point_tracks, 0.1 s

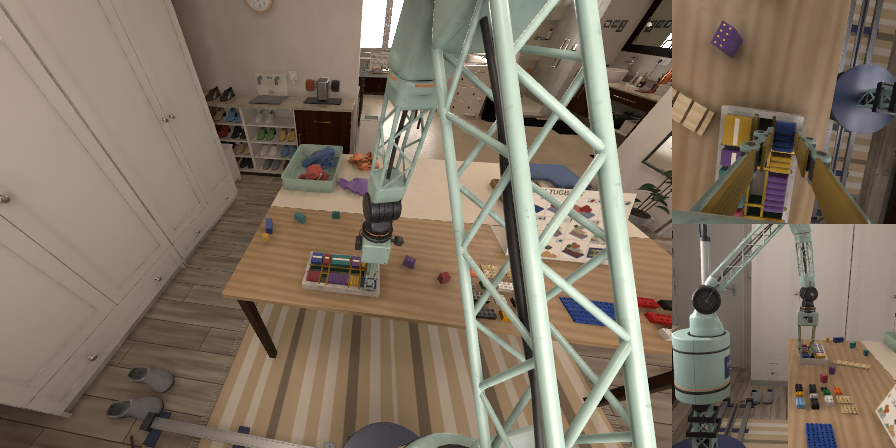R 122 202 843, 0 74 67, -13 67 -73, 39. Base. Camera 783, 0 -74 -67
0: (371.5, 257.0, 0.762)
1: (368.1, 271.2, 0.864)
2: (367.8, 284.6, 0.821)
base: (0.000, 0.000, 0.000)

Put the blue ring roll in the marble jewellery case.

0: (371.5, 257.3, 0.762)
1: (368.2, 267.8, 0.877)
2: (367.7, 288.9, 0.810)
